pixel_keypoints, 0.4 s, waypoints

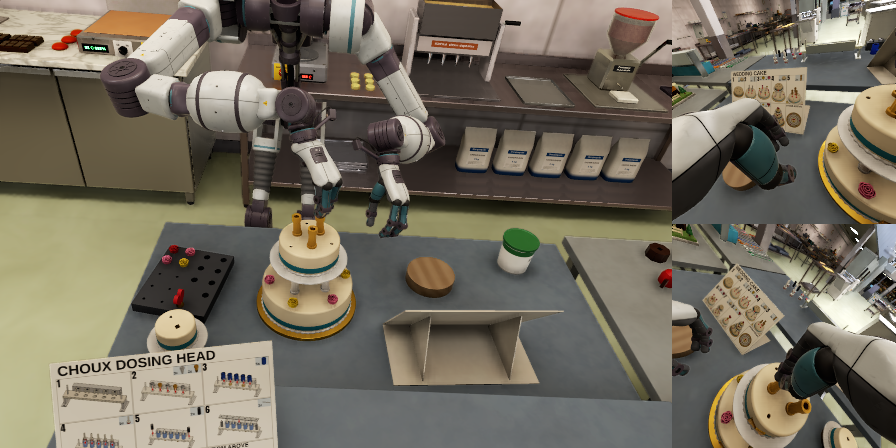R -33 -39 1224, -7 79 61, 49 56 -66, 0, tips 19 55 151, 30 62 154, 6 62 152. L 117 5 1371, -34 86 38, -61 -51 61, 37, tips 22 -29 154, 30 -87 155, 6 -87 154. Base. Camera 1021, 8 -79 -61

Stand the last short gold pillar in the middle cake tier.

R488405493t504495499i500506498m500511501 L558444500535494498547508502t500500500i500501500m500500500 B500500500
